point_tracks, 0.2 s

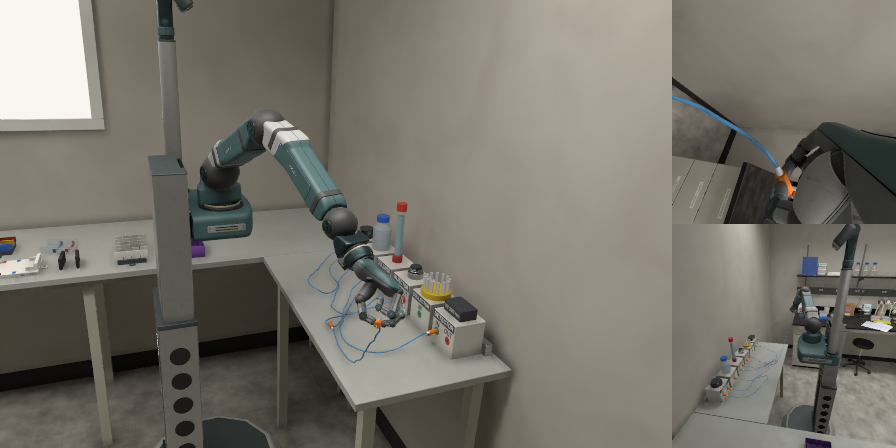R 86 211 1065, -18 92 -34, 97 11 -20, 2, tips 18 34 106, 18 58 108, 6 45 62. Camera 897, 4 -94 -34
0: (385.6, 270.3, 1.106)
1: (371.8, 326.0, 1.067)
2: (382.5, 327.6, 1.063)
3: (0.018, 0.034, 0.106)
4: (0.018, 0.058, 0.108)
5: (0.006, 0.045, 0.062)

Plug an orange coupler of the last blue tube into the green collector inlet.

0: (385.7, 270.3, 1.106)
1: (372.3, 326.0, 1.067)
2: (382.0, 327.5, 1.063)
3: (0.019, 0.045, 0.100)
4: (0.021, 0.045, 0.100)
